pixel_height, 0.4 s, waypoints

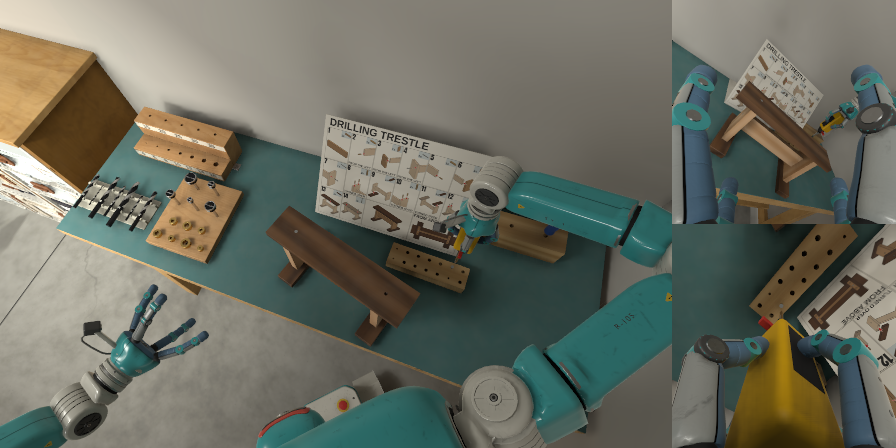R 237 795 349, 1 100 -1, 43 1 90, 34, tips 0 -25 122, 23 0 122, 0 23 122, -24 0 121. L -349 716 171, 62 8 78, 4 -100 7, 126, tips 0 73 123, 73 0 123, 0 -73 123, -73 0 123. Base. Camera 1025, -6 90 44, 100 7 0

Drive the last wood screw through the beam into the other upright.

R468236223500500500485t500540469i453500452m500452451r548500452 L176312309t500500500i500500500m500500500r499500500 B500500500
